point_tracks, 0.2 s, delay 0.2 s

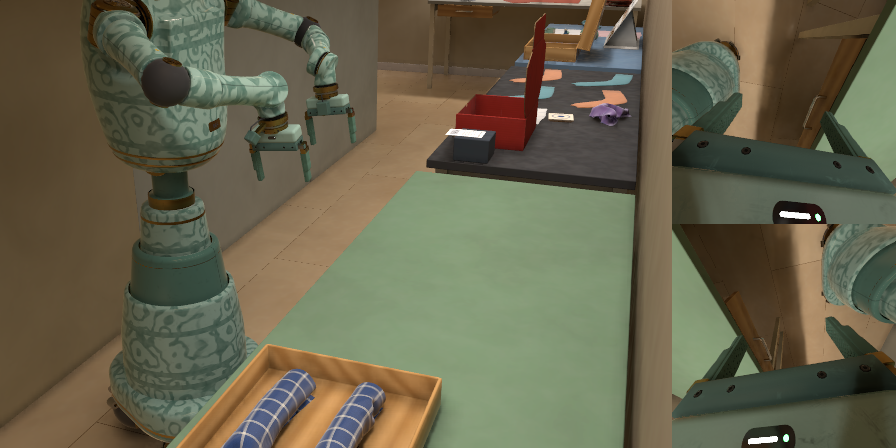R -123 -115 1793, 14 86 48, -94 -4 34, 110. L -9 -236 2120, 14 94 32, 93 0 -38, 110. Base. Camera 1512, 0 -93 -38
0: (273.8, 127.2, 1.735)
1: (308.4, 174.7, 1.771)
2: (257.9, 173.8, 1.815)
10: (325.9, 95.7, 2.082)
11: (353.6, 137.3, 2.096)
12: (310.6, 139.4, 2.145)
base: (0.000, 0.000, 0.000)

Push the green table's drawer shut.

done
